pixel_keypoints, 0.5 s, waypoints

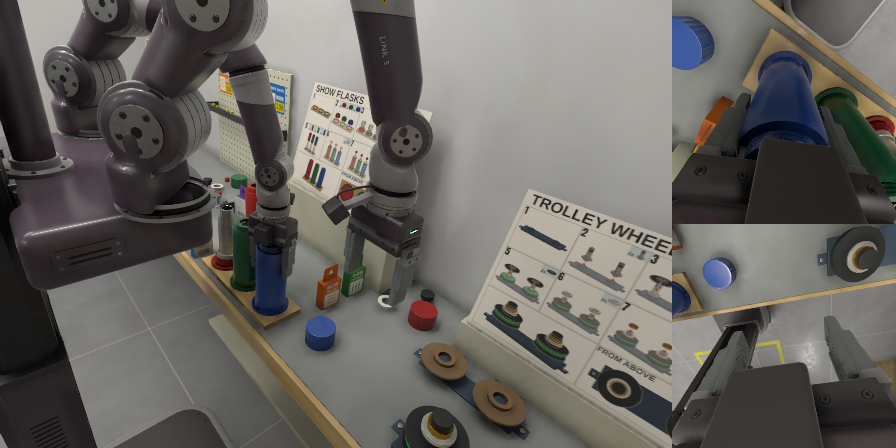R 58 84 561, -12 88 46, 66 42 -62, 84. L -143 93 818, -11 88 46, -90 -29 34, 70. Base. Camera 598, 10 -88 -46

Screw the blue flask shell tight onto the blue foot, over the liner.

R551476501514556500563608500 L437495507428553520443579493 B500500500
